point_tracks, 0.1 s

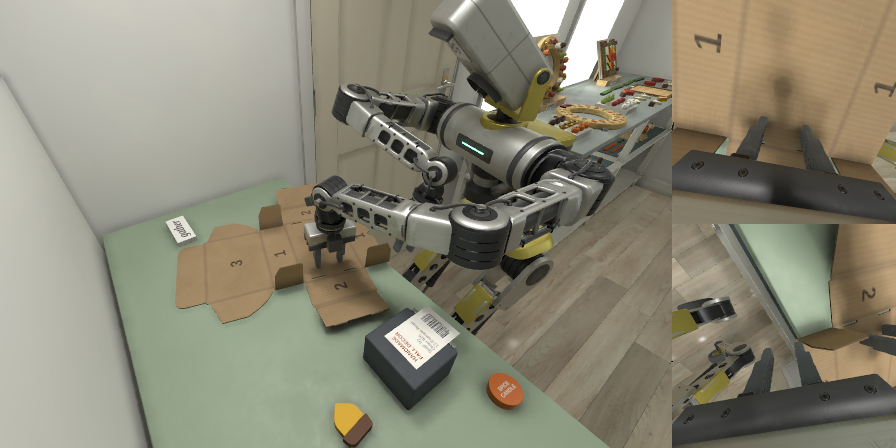R 171 56 806, -27 82 51, -90 -3 -43, 30. L -18 89 801, -4 73 69, 94 -20 27, 46. Base. Camera 580, 1 -79 -61
0: (422.5, 205.0, 0.745)
1: (411.1, 245.4, 0.817)
2: (395.0, 245.4, 0.796)
10: (329.0, 224.0, 0.718)
11: (340.1, 255.7, 0.810)
12: (315.1, 261.9, 0.792)
base: (0.000, 0.000, 0.000)

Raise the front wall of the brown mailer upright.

0: (418.3, 205.2, 0.743)
1: (407.4, 245.7, 0.815)
2: (391.0, 245.7, 0.794)
10: (328.7, 228.3, 0.728)
11: (339.5, 259.3, 0.819)
12: (314.7, 265.4, 0.801)
